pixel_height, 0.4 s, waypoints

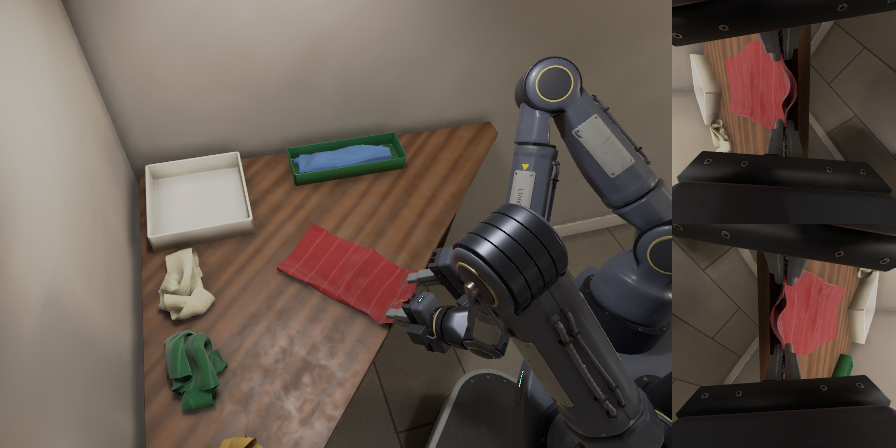R 202 861 535, -69 68 25, -64 -73 24, 2. L 151 862 449, -57 68 47, 52 73 -44, 2. Base. Camera 889, 3 78 62, 100 -4 0

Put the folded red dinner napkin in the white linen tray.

R413277034498501499501 L392314034501499498501 B500500500
